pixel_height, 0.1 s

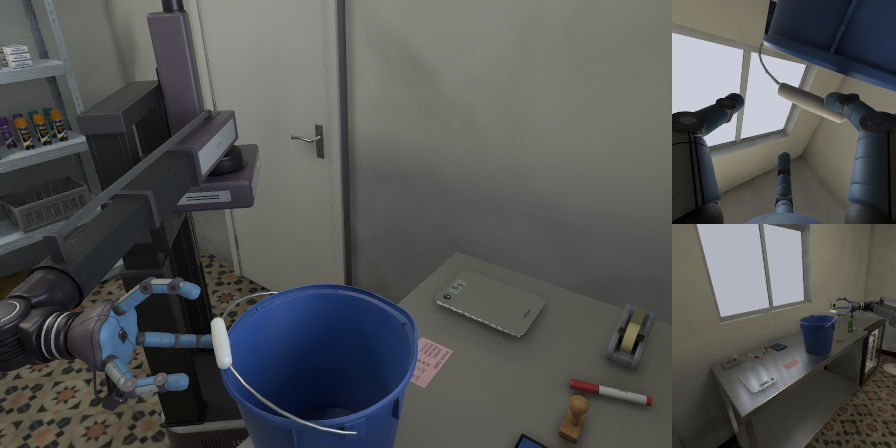R -192 384 435, 100 -2 -8, 8 -24 97, 100, tips 0 -58 146, 51 29 146, -50 29 147. Camera 719, -2 47 88, 100 4 0

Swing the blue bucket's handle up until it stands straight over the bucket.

R203306375499495481499t500499500i499500499m500500499
